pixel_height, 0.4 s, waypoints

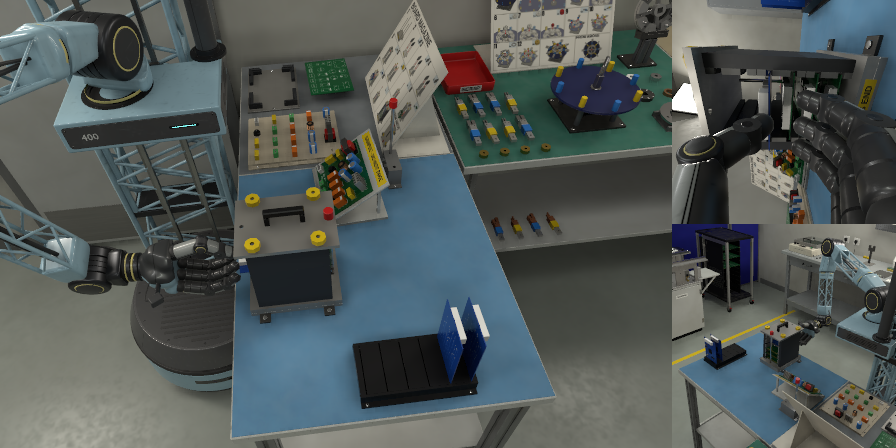R -259 816 630, 99 7 11, -7 100 0, 21, tips 0 -23 176, 30 21 178, 0 21 178, -30 21 178. Base. Camera 928, -3 75 66, 100 4 0

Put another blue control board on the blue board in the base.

R240258110500501500500t500500500i500500500m500500500r500500500 B500500500
